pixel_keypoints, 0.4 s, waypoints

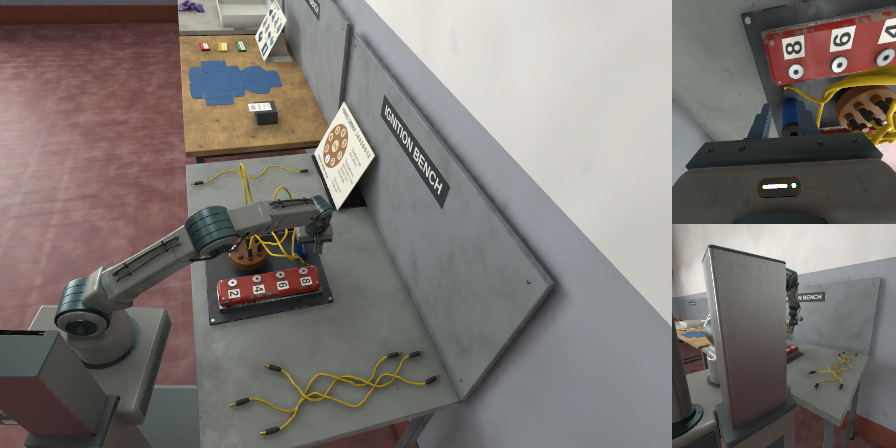R -81 83 1373, -14 55 82, -97 8 -22, 36. Base. Camera 1210, 9 -70 -71

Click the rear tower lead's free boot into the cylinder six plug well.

R473512555479536551464537555 B500500500
